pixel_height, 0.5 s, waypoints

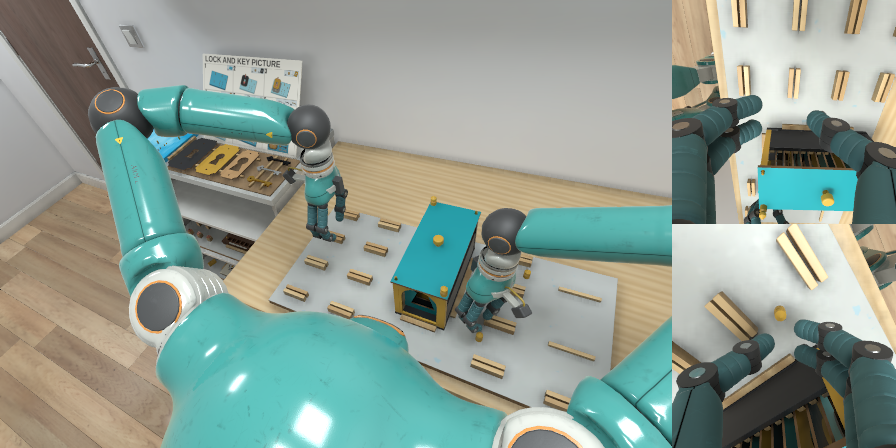R 171 703 400, -7 100 -3, -89 -8 -45, 16, tips 0 -17 146, 12 16 147, -12 16 147. L -99 573 567, 1 100 0, 47 -1 88, 36, tips 0 28 145, 12 -26 146, -12 -26 147. Base. Camera 798, -11 71 70, 99 16 0

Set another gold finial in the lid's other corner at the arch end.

R477331036501500501500t500501500i500500500m500500500 L332224224500500500499t500500500i500500500m500500500 B500500500
